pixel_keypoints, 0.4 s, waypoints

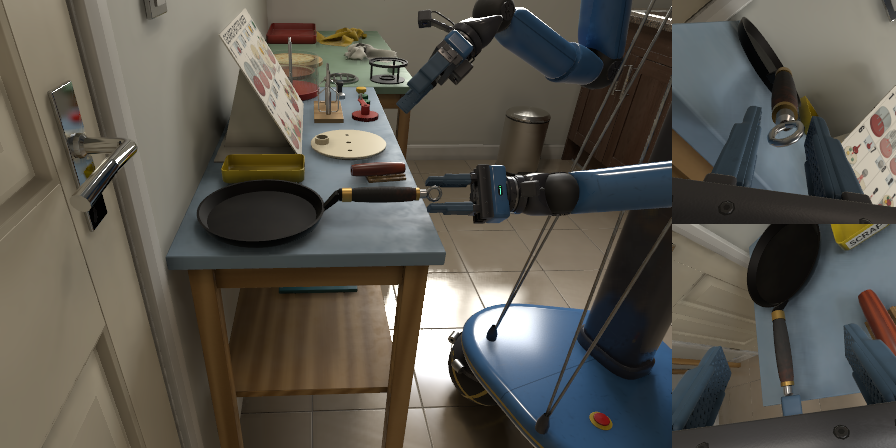R 137 -234 847, -70 71 -9, -5 7 100, 94. L 173 -52 817, -100 1 -5, -2 -98 22, 38. Base. Camera 418, 1 -86 -52

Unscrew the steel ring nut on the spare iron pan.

R618240500 L663455500596450502598458497 B500500500
